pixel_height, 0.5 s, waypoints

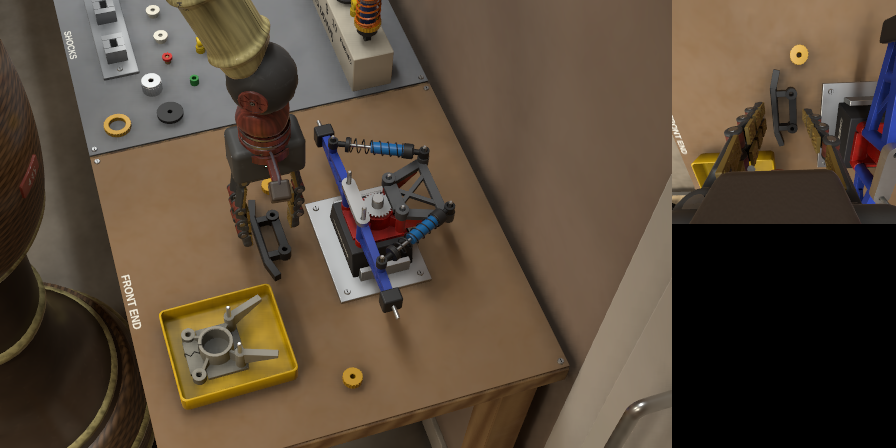R -64 1143 815, 0 100 0, 95 0 30, 55. Camera 1191, 2 82 58, 100 -2 0

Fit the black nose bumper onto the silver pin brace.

R269228029500499500500
